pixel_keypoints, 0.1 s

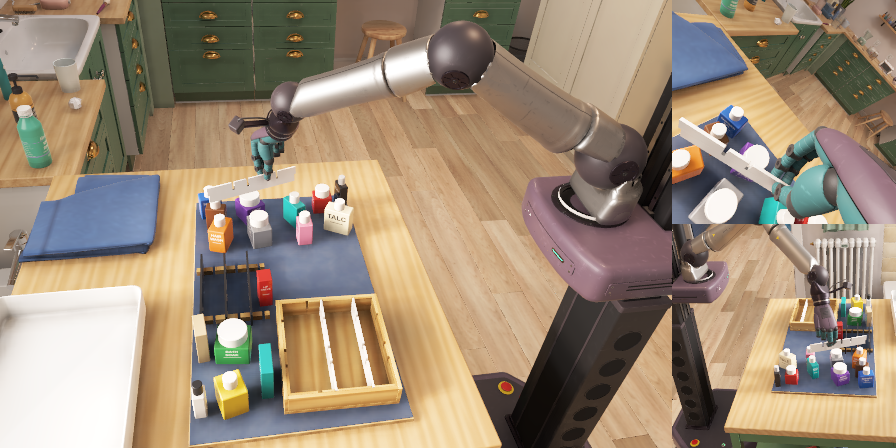R -157 -113 1262, -2 82 57, -48 -51 72, 0, tips 15 39 124, 24 54 125, 6 54 124, -10 42 56, -22 42 51. Base. Camera 872, 6 -78 -63

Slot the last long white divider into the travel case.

R432374454440453458433447457t501510496i498494497m499496498r500500500l500500500 B500500500
